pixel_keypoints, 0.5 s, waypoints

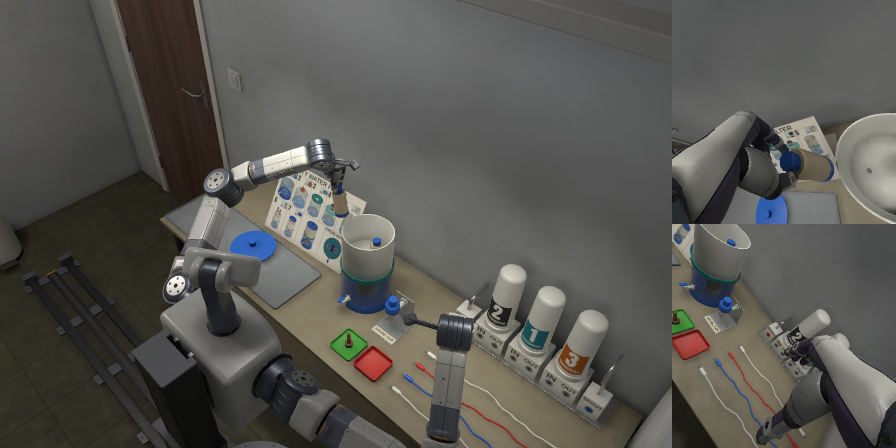R 275 301 1326, 1 74 67, 37 -63 69, 96, tips 15 -12 123, 21 106 124, 4 106 125, -13 107 122, -28 104 102. L 6 -118 1739, 1 74 67, -35 63 -69, 13, tips 15 -27 124, 15 -65 125, 6 -45 64, -10 -42 57, -22 -41 52. Base. Camera 1519, -1 -74 -67

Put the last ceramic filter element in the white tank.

R616635500604708500615654500t500500500 L524410477522458480523453476t501493498i501506499m500500501r500500500l501501501 B500500500
